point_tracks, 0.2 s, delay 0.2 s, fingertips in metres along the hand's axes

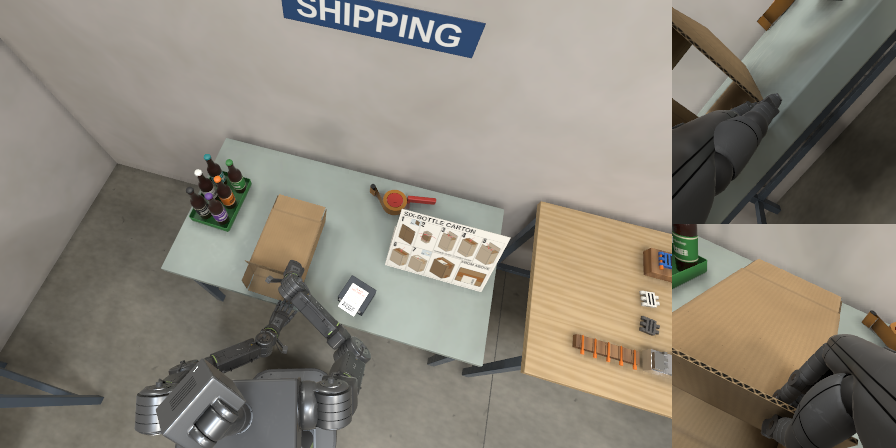R -187 184 1492, -35 33 88, 33 -84 44, 0, tips 12 26 103, 17 35 103, 4 37 103, -11 38 102, -23 40 92. L -214 399 1633, 2 19 98, -39 90 -17, 25, tips 46 -87 63, 23 -120 81, 3 -129 86, -15 -122 81, -33 -101 74. Base. Camera 2370, 0 -40 -91
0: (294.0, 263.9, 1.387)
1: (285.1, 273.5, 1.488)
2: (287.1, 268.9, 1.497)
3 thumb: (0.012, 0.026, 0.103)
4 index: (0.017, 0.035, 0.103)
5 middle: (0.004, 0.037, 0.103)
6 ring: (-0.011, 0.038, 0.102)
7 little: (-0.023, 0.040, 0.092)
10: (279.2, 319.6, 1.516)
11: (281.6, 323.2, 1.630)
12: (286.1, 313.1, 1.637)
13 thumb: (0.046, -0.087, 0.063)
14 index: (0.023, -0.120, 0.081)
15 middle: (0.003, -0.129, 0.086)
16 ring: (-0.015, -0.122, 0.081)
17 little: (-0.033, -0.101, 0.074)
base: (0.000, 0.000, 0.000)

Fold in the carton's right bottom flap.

0: (292.6, 263.8, 1.397)
1: (283.7, 273.5, 1.498)
2: (285.7, 268.9, 1.506)
3 thumb: (0.019, 0.062, 0.083)
4 index: (0.014, 0.016, 0.090)
5 middle: (0.005, 0.031, 0.098)
6 ring: (-0.009, 0.034, 0.100)
10: (279.5, 319.6, 1.518)
11: (282.4, 322.2, 1.633)
12: (285.4, 315.4, 1.639)
14 index: (0.023, -0.120, 0.083)
15 middle: (0.008, -0.117, 0.096)
17 little: (-0.033, -0.103, 0.071)
